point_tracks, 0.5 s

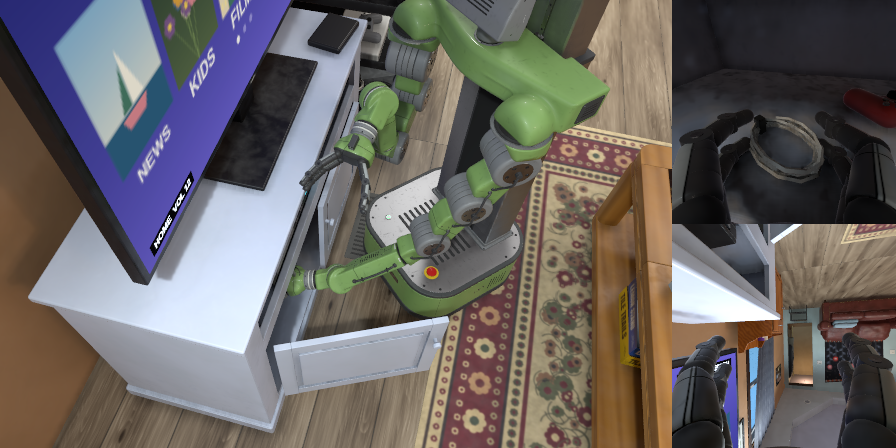R -3 -67 1252, -42 89 -19, 90 37 -24, 126, tips 18 -74 147, 18 74 147, -18 74 147, -18 -74 147. L -234 178 1685, -97 6 24, 8 -82 56, 68, tips 18 42 146, 18 -42 147, -18 -47 147, -18 47 146. Camera 1821, 0 -56 -83
0: (355.1, 148.5, 1.274)
1: (305.3, 182.6, 1.269)
2: (362.5, 205.5, 1.234)
3: (0.018, -0.074, 0.147)
4: (0.018, 0.074, 0.147)
5: (-0.018, 0.074, 0.147)
6: (-0.018, -0.074, 0.147)
10: (296.2, 279.3, 1.656)
11: (261.3, 268.3, 1.709)
12: (256.7, 293.6, 1.660)
13: (0.018, 0.042, 0.146)
14: (0.018, -0.042, 0.147)
15: (-0.018, -0.047, 0.147)
16: (-0.018, 0.047, 0.146)

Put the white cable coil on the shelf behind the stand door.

0: (355.1, 148.5, 1.274)
1: (305.4, 182.7, 1.269)
2: (362.7, 205.5, 1.234)
10: (295.5, 279.5, 1.658)
11: (261.5, 264.2, 1.720)
12: (255.3, 298.5, 1.653)
13: (0.018, 0.058, 0.146)
14: (0.018, -0.058, 0.147)
15: (-0.018, -0.023, 0.146)
16: (-0.018, 0.022, 0.146)
